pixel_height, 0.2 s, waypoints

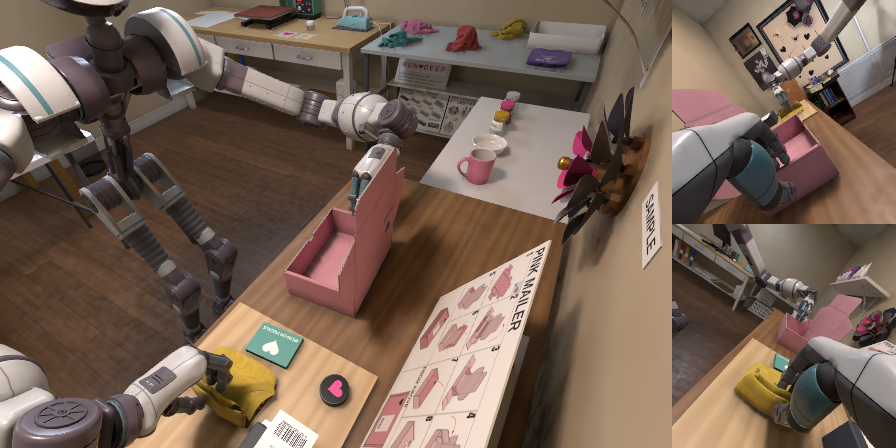R -267 635 280, 13 97 18, 55 -23 80, 19, tips 21 36 153, 30 76 155, 6 76 154. L 36 609 738, -16 93 -33, 43 37 83, 30, tips 21 -33 153, 30 -83 154, 6 -83 154. Base. Camera 698, -4 67 74, 100 6 0

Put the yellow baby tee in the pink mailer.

R206389062499500501482t501512497i500493498m500498499 L362207086501500500501t500500500i500500500m499500500 B500500500
